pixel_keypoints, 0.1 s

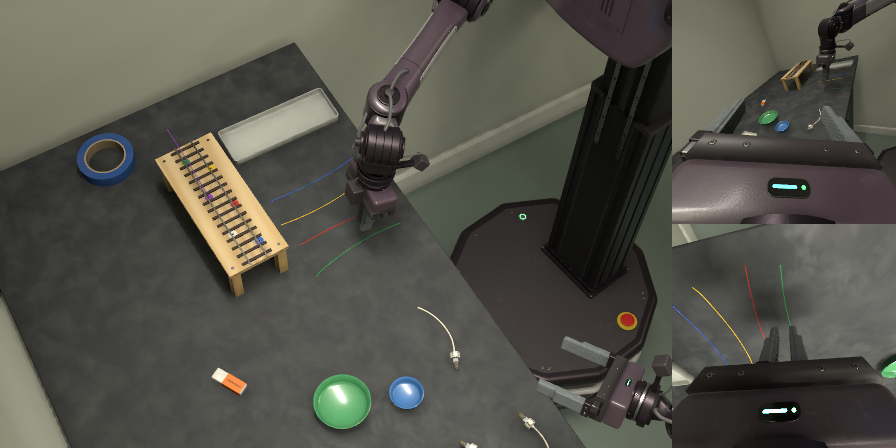R 51 -8 2002, -13 61 78, 41 75 -52, 14. L 343 219 1665, -87 -36 33, 48 -45 75, 110. Base. Camera 2604, -3 -53 -85

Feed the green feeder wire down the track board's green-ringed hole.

R535443502529487505537509505 L793758500 B500500500
